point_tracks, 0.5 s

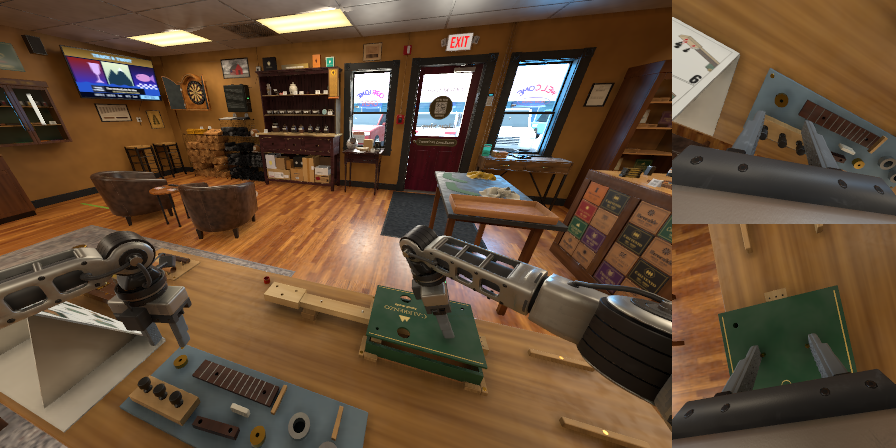R 256 221 521, 41 87 28, -31 42 -85, 64. L -341 234 458, 1 90 44, 100 2 -5, 50. Base. Camera 514, 0 -90 -44
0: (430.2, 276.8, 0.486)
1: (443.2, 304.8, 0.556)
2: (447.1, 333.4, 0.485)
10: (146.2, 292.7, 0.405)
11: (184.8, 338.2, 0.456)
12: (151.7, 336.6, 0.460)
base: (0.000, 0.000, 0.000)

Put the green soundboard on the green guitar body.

0: (429.7, 280.3, 0.490)
1: (442.7, 308.9, 0.557)
2: (446.4, 334.4, 0.493)
